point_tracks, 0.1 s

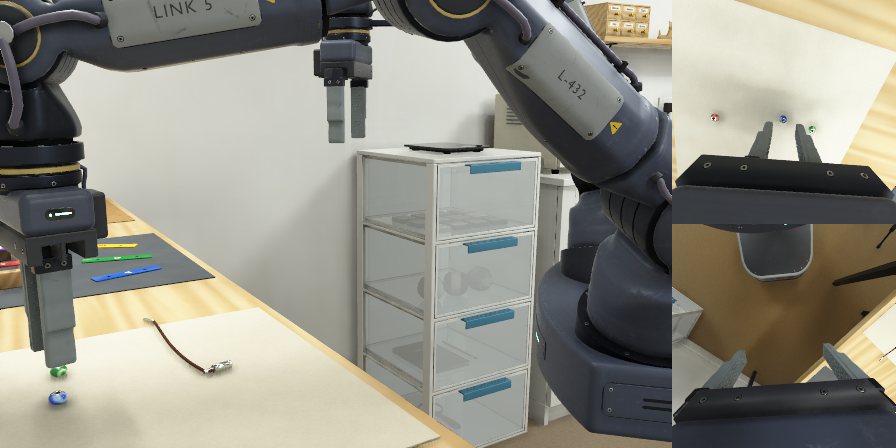R 17 -130 898, 1 98 19, -27 19 -94, 110. L -218 90 490, 1 98 19, -63 -14 77, 32. Camera 230, -1 -98 -19
0: (346.4, 42.7, 0.875)
1: (358.0, 128.8, 0.960)
2: (334.7, 133.4, 0.837)
10: (36.3, 184.5, 0.468)
11: (42.3, 330.5, 0.510)
12: (61.7, 349.4, 0.470)

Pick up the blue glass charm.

0: (346.6, 42.7, 0.876)
1: (358.1, 128.8, 0.960)
2: (334.8, 133.3, 0.837)
10: (36.0, 187.7, 0.468)
11: (42.1, 333.4, 0.510)
12: (61.4, 352.6, 0.470)
